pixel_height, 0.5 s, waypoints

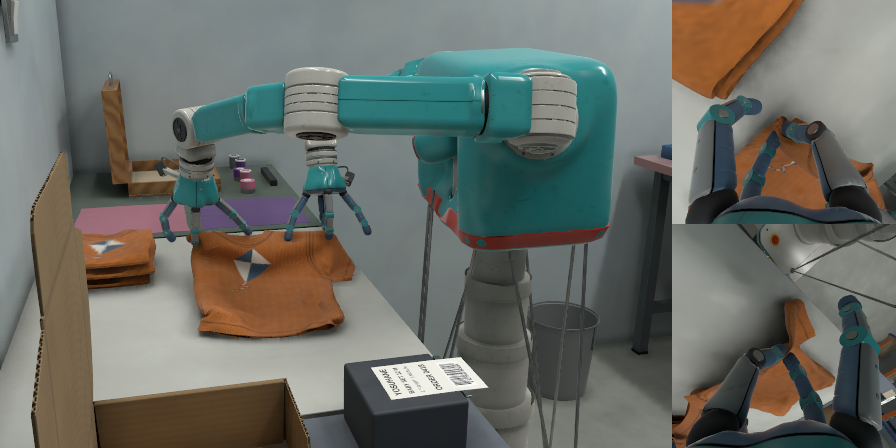R -15 413 1333, 8 95 -31, 18 -32 -93, 0, tips 0 -5 124, 76 0 122, 0 7 123, -75 0 122. L -258 405 1289, -11 97 20, -17 -21 96, 2, tips 0 4 121, 40 0 123, 0 -11 123, -96 0 108. Base. Camera 484, 0 28 96, 100 0 0

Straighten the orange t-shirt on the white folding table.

R324240045502500500500t500529475i500500500m500462464r500500500 L194245049505500502498t500493496i501500500m500512493r501500500 B500500500
